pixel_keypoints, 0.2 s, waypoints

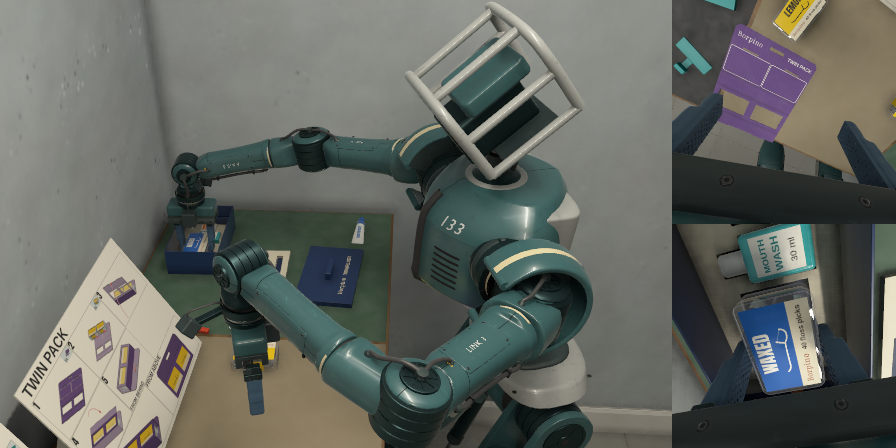R -338 50 1824, 2 84 54, 100 2 -6, 60. L -126 233 1134, 2 84 54, -19 -52 83, 110. Base. Camera 1061, -2 -84 -54

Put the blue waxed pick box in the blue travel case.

R356468501347531501376532501
